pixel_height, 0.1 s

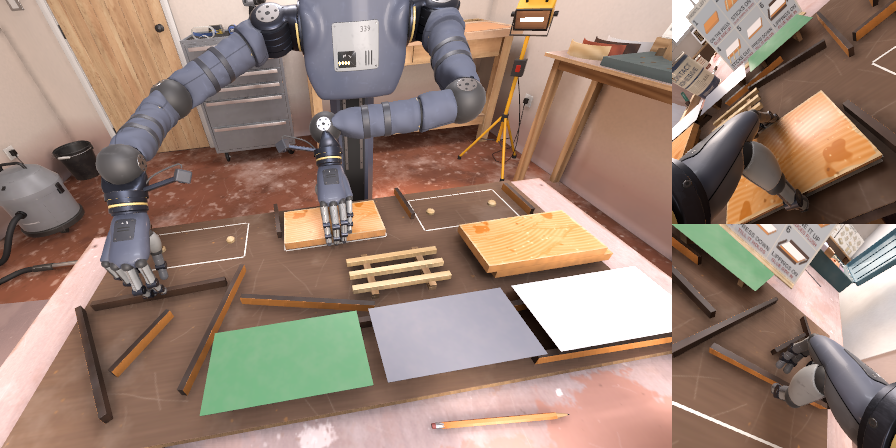R -364 428 383, 0 100 0, 14 0 -99, 23, tips 15 28 125, 24 66 126, 6 65 126, -10 40 66, -22 39 60. L -48 459 572, -4 100 -2, -14 1 99, 96, tips 14 20 119, 21 -115 120, 4 -112 123, -13 -112 119, -28 -102 104. Base. Camera 482, -4 63 78, 100 6 0

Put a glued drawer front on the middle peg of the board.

R159281054500500500499t500500500i500500500m500500500r500500499l500500500 L327222024501500500500t500503498i500498498m500497498r500498498l500497498 B500500500
